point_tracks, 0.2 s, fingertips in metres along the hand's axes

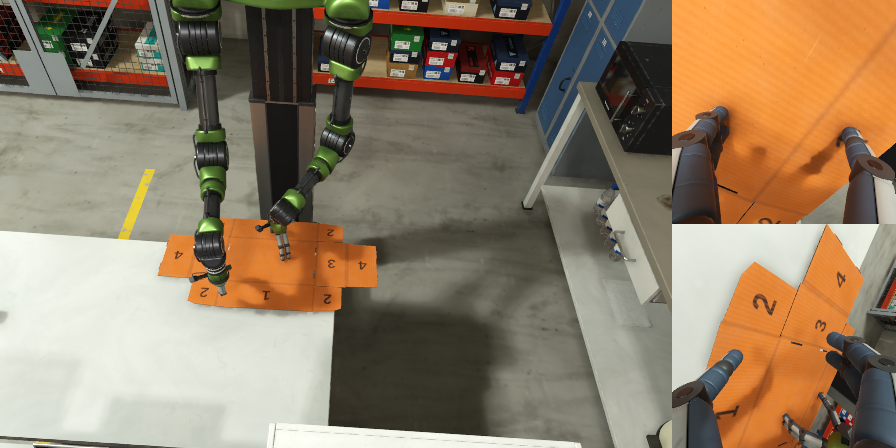R -402 175 1696, -27 21 94, -39 -92 10, 92, tips 0 -55 145, 12 54 147, -12 54 147. L -214 72 1916, -4 70 71, -41 -66 63, 126, tips 0 75 146, 12 -69 148, -12 -69 148. Base. Camera 2354, 5 -63 -77
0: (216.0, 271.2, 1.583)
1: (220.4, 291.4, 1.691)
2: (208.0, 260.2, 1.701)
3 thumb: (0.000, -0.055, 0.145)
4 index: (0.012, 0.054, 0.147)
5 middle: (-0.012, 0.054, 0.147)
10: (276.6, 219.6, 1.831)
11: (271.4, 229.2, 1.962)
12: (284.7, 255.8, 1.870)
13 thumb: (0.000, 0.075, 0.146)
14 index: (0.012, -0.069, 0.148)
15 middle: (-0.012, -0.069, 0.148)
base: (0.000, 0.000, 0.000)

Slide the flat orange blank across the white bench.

0: (221.4, 286.7, 1.582)
1: (224.9, 305.0, 1.691)
2: (212.7, 273.5, 1.699)
3 thumb: (0.000, -0.054, 0.146)
10: (277.0, 216.6, 1.844)
11: (272.5, 231.5, 1.965)
12: (284.2, 252.3, 1.874)
13 thumb: (0.000, 0.073, 0.146)
14 index: (0.012, -0.064, 0.150)
15 middle: (-0.012, -0.062, 0.151)
